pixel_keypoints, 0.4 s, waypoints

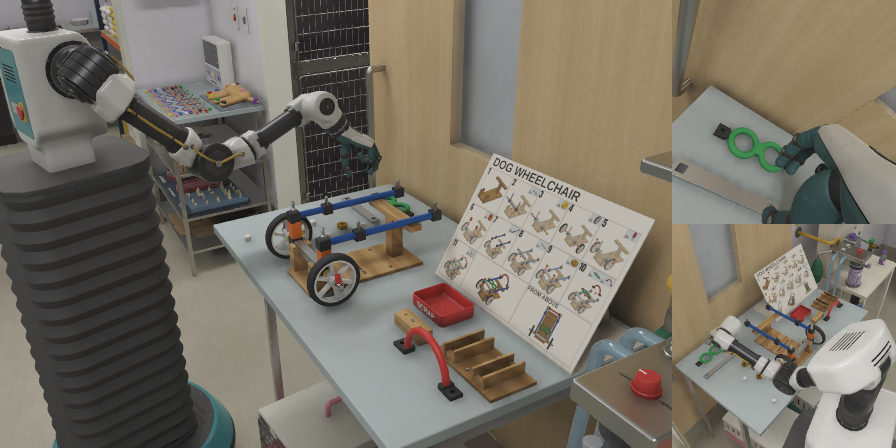R 64 -145 1742, 5 91 42, 94 -19 28, 43, tips 15 18 124, 24 76 125, 6 76 125, -10 40 66, -21 39 59. Base. Camera 734, -5 -91 -42

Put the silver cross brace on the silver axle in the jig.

R521393532513457531531450532t500500500r500500500l500500500 B500500500
